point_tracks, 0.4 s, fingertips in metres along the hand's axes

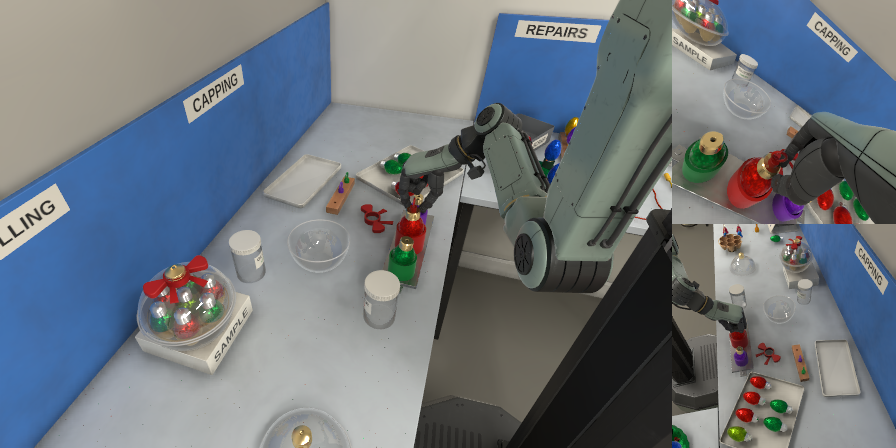R 193 -48 964, -4 75 66, -91 -30 29, 5, tips 19 39 148, 21 73 150, 8 53 89, -13 49 79. Base. Camera 713, -1 -77 -64
0: (423.8, 161.0, 0.885)
1: (419.6, 204.8, 0.961)
2: (409.8, 201.9, 0.968)
3 thumb: (0.019, 0.039, 0.148)
4 index: (0.021, 0.073, 0.150)
5 middle: (0.008, 0.053, 0.089)
6 ring: (-0.013, 0.049, 0.079)
base: (0.000, 0.000, 0.000)

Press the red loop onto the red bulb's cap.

0: (425.2, 159.2, 0.891)
1: (421.0, 202.8, 0.967)
2: (411.2, 200.0, 0.974)
6 ring: (-0.013, 0.049, 0.080)
